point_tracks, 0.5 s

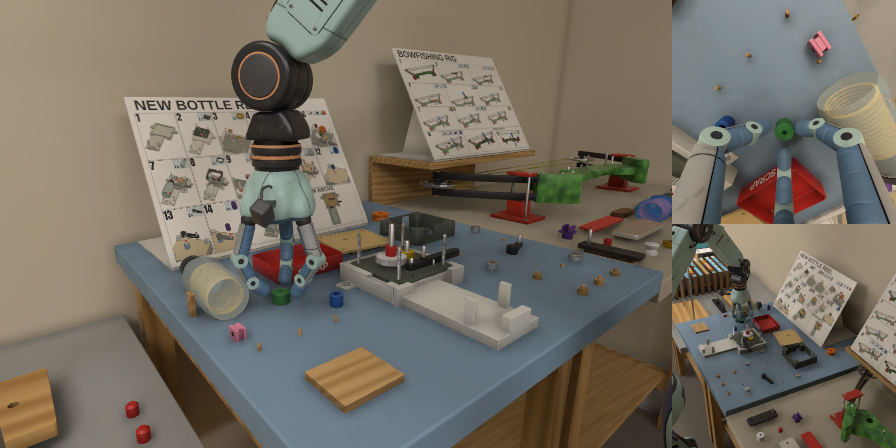R -71 76 551, 0 97 26, -84 -14 53, 34, tips 0 -25 146, 19 12 146, -23 13 146. Base. Camera 243, -1 -97 -26
0: (277.0, 190.7, 0.519)
1: (296.9, 286.6, 0.537)
2: (264.9, 277.7, 0.565)
3: (0.000, -0.025, 0.146)
4: (0.019, 0.012, 0.146)
5: (-0.023, 0.013, 0.146)
base: (0.000, 0.000, 0.000)

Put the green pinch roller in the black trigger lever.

0: (277.0, 198.9, 0.521)
1: (298.4, 294.8, 0.537)
2: (263.4, 284.7, 0.568)
4: (0.027, 0.015, 0.148)
